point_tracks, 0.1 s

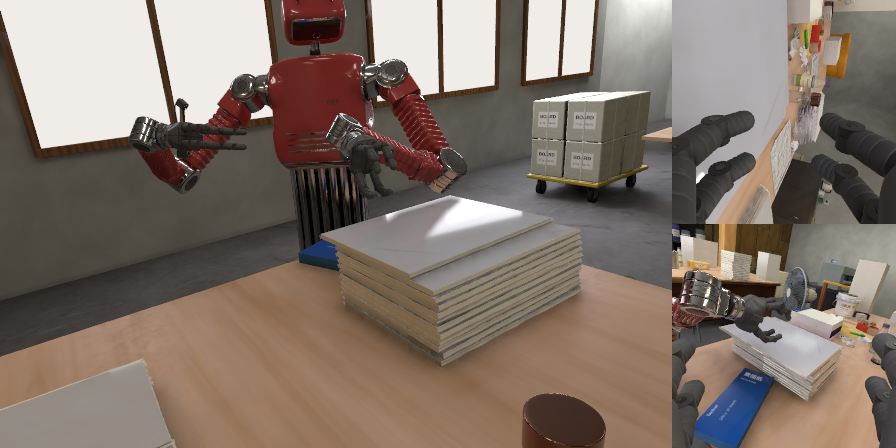R -265 -205 1078, 93 10 -34, -35 12 -93, 126, tips 18 -74 147, 18 74 147, -18 74 147, -18 -74 147. L 100 -94 971, 34 59 -73, 6 -79 -61, 48, tips 18 34 147, 18 -30 147, -18 -30 147, -18 30 147. Camera 455, -9 -95 -31
0: (182.3, 135.5, 1.119)
1: (240.4, 138.7, 1.146)
2: (204.5, 135.2, 1.010)
3: (0.018, -0.074, 0.147)
4: (0.018, 0.074, 0.147)
5: (-0.018, 0.074, 0.147)
6: (-0.018, -0.074, 0.147)
10: (360.3, 152.6, 1.059)
11: (383.6, 165.4, 0.951)
12: (379.8, 192.3, 0.992)
13: (0.018, 0.034, 0.147)
14: (0.018, -0.030, 0.147)
15: (-0.018, -0.030, 0.147)
16: (-0.018, 0.030, 0.147)

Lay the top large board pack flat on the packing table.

0: (182.3, 135.5, 1.119)
1: (240.3, 138.7, 1.145)
2: (204.4, 135.2, 1.010)
10: (346.1, 166.4, 1.109)
11: (366.2, 177.4, 1.000)
12: (365.4, 196.5, 1.025)
13: (0.018, 0.023, 0.144)
14: (0.018, -0.010, 0.141)
15: (-0.018, -0.010, 0.141)
16: (-0.018, 0.010, 0.141)
